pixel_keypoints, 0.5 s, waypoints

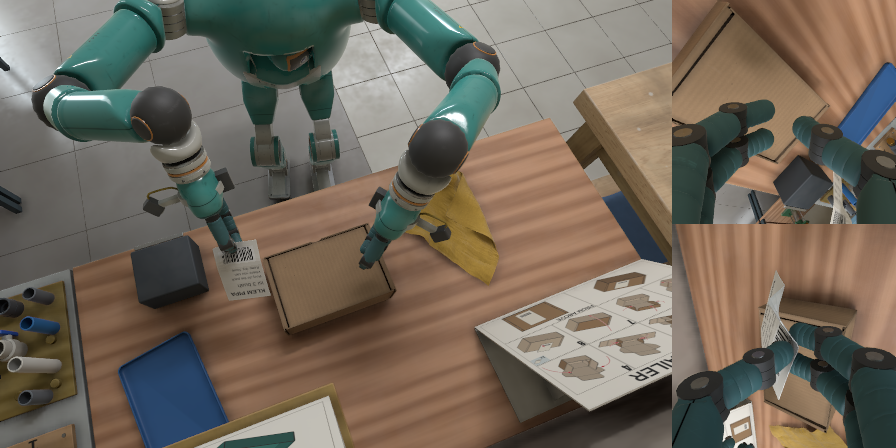R -173 36 663, 21 74 64, -36 -55 75, 0, tips 0 -2 143, 12 12 149, -12 8 147. L 55 53 673, -31 63 71, -41 59 -70, 12, tips 0 15 145, 12 -15 147, -12 -14 147. Base. Camera 1646, 1 -36 -93

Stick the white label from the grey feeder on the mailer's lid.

R435459541465542537460534536t500503499i500495498m500494498 L550496531518567532526554525t500500501i500500500m500500500 B500500500
